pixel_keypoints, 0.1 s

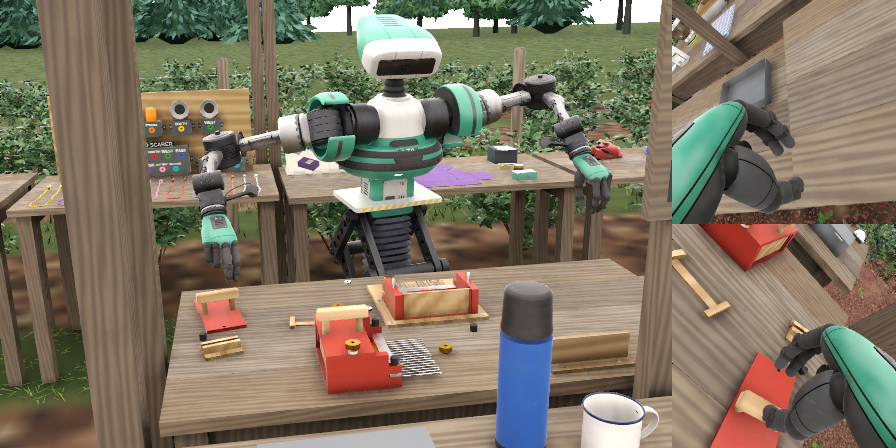R -248 113 1637, 3 96 27, 34 24 -91, 40, tips 15 19 124, 24 74 125, 6 74 125, -10 40 66, -22 39 59. L 676 -48 1883, 4 96 28, -44 -24 86, 32, tips 15 -23 124, 24 -70 126, 6 -70 125, -10 -40 66, -21 -39 59. Base. Camera 1505, -3 -96 -28

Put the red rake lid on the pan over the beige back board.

R378514506379581506384594507t500500500i500500500m500500500r500500500l500500500 L753406500744469498756474502t500501500i500499499m500499500r500500500l500500500 B500500500
